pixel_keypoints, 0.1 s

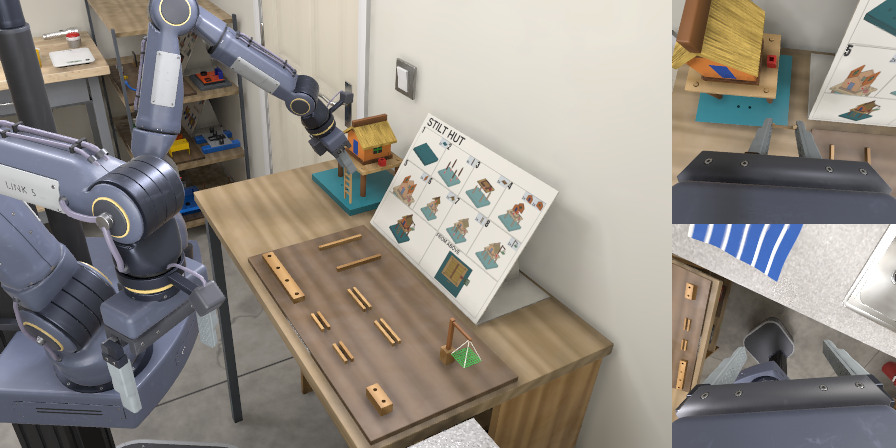R -190 164 717, 1 84 54, -55 45 -70, 110. L 26 -144 1498, 44 61 66, 46 47 -75, 33. Base. Camera 827, 0 -84 -54

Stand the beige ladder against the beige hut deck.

R319587500 L486345532510399539506394522 B500500500
